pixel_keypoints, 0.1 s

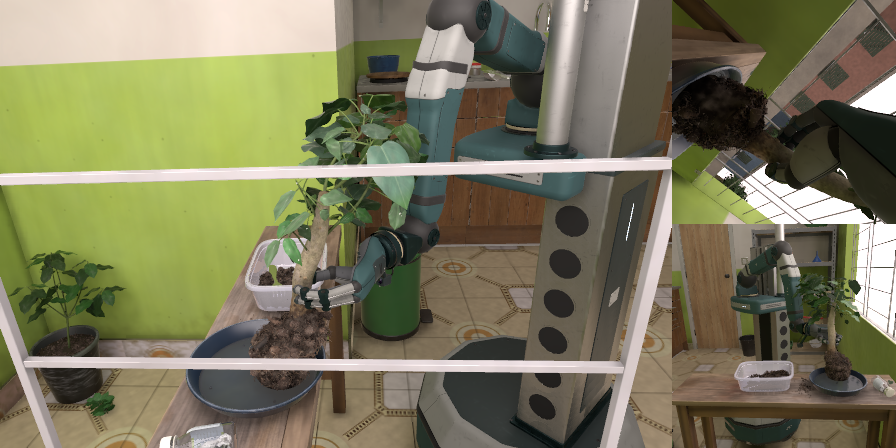R -50 96 704, -99 11 -6, 10 40 -91, 21, tips 15 29 124, 24 65 125, 6 65 125. Camera 509, -4 -92 -38

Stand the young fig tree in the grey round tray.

R544578500466586490467599509t501524492i498487496m499488495
